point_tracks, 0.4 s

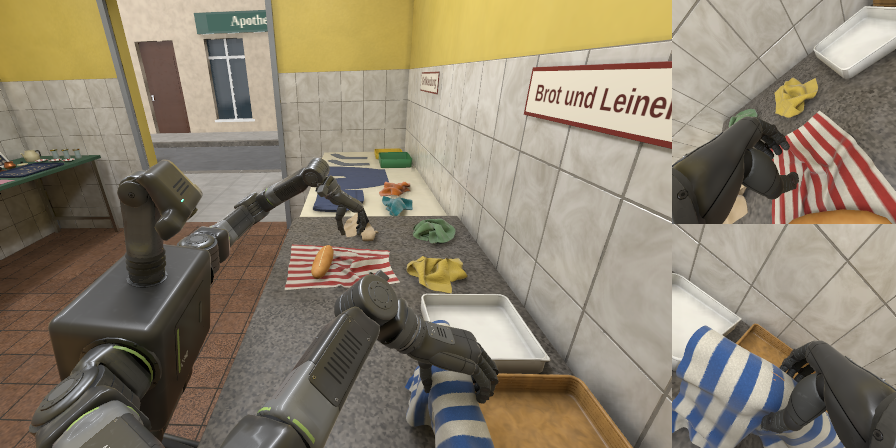R 201 256 537, 30 88 37, 95 -25 -19, 60, tips 16 -4 124, 21 71 125, 4 72 125, -13 71 122, -28 68 109. L 49 23 1073, 3 91 41, -100 4 -2, 35, tips 15 -22 124, 21 -72 125, 4 -72 125, -12 -72 122, -27 -75 109. Base. Camera 604, -3 -91 -41
0: (445.7, 323.9, 0.492)
1: (433.7, 384.2, 0.544)
2: (484.2, 376.5, 0.529)
3: (0.016, -0.004, 0.124)
4: (0.021, 0.071, 0.125)
5: (0.004, 0.072, 0.125)
6: (-0.013, 0.071, 0.122)
7: (-0.028, 0.068, 0.109)
10: (349.8, 195.1, 1.024)
11: (341.6, 230.4, 1.073)
12: (358.6, 229.7, 1.074)
13: (0.015, -0.022, 0.124)
14: (0.021, -0.072, 0.125)
15: (0.004, -0.072, 0.125)
16: (-0.012, -0.072, 0.122)
17: (-0.027, -0.075, 0.109)
base: (0.000, 0.000, 0.000)

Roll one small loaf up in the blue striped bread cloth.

0: (487.7, 342.5, 0.448)
1: (478.0, 405.9, 0.498)
2: (523.6, 398.2, 0.486)
3: (0.016, 0.008, 0.126)
4: (0.021, 0.064, 0.125)
5: (0.004, 0.071, 0.125)
6: (-0.013, 0.068, 0.121)
13: (0.015, -0.021, 0.124)
